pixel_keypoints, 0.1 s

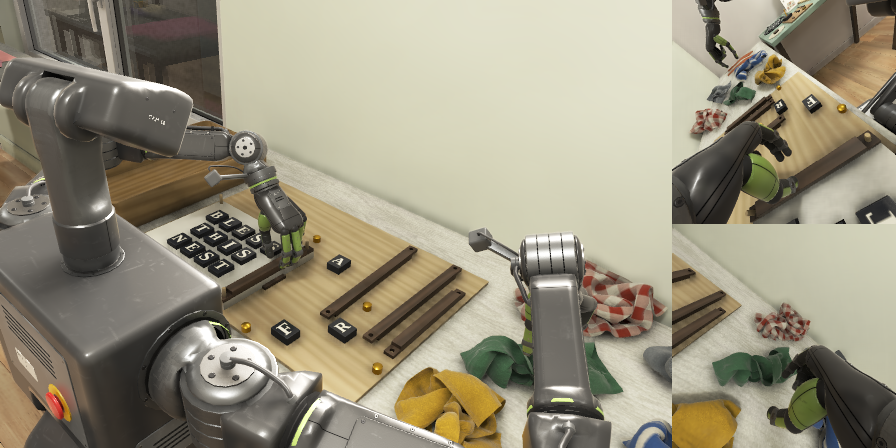R 301 167 842, -5 85 52, 67 -35 65, 29, tips 15 16 124, 15 77 126, 6 43 74, -10 40 66, -22 39 59. L -116 66 1131, -7 86 50, -73 -38 56, 29, tips 15 -25 125, 23 -69 126, 7 -68 126, -10 -41 64, -22 -40 57. Base. Camera 724, 5 -85 -52

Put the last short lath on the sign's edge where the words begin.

R721569501692680499708653503t500500500i500499500m500500500r500500500l500500500 L468478486456548488476565485t500502500i500498500m500498500r500500501l500500501 B500500500
